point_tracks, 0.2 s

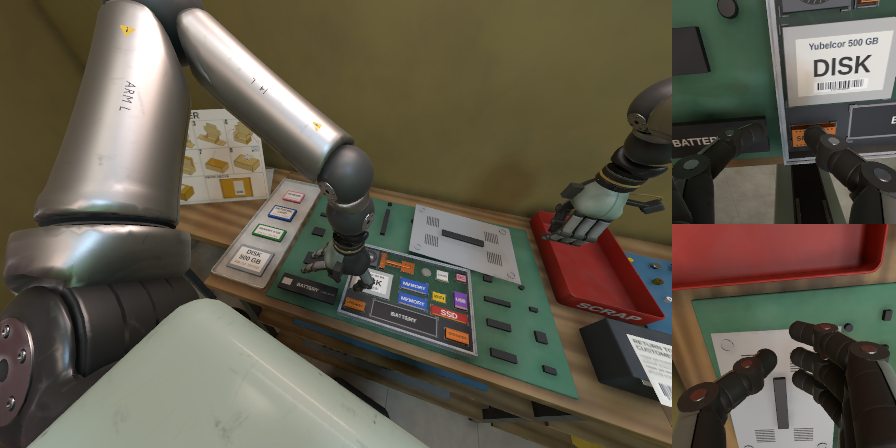R 535 20 541, 0 67 74, -32 70 -64, 10, tips 0 -15 144, 23 13 147, 0 13 147, -23 13 146. L 25 137 530, 1 67 74, 89 33 -32, 31, tips 0 26 145, 23 -102 129, 0 -24 147, -23 -102 129. Base. Head 30 48. Camera 551, 0 -67 -74
0: (600.1, 193.1, 0.452)
1: (554.5, 226.9, 0.551)
2: (558.4, 236.0, 0.532)
3: (0.000, -0.015, 0.144)
4: (0.023, 0.013, 0.147)
5: (0.000, 0.013, 0.147)
6: (-0.023, 0.013, 0.146)
10: (347.2, 251.4, 0.441)
11: (355.7, 285.5, 0.521)
12: (336.0, 276.5, 0.538)
13: (0.000, 0.026, 0.145)
14: (0.023, -0.102, 0.129)
15: (0.000, -0.024, 0.147)
16: (-0.023, -0.102, 0.129)
base: (0.000, 0.000, 0.000)
head: (0.528, 0.833)

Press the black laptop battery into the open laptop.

0: (600.1, 193.1, 0.452)
1: (554.5, 226.8, 0.551)
2: (558.4, 236.0, 0.531)
3: (0.000, -0.015, 0.145)
5: (0.000, 0.014, 0.147)
6: (-0.023, 0.014, 0.146)
10: (345.2, 247.3, 0.443)
11: (355.0, 279.2, 0.528)
12: (333.4, 275.5, 0.535)
15: (0.000, -0.023, 0.147)
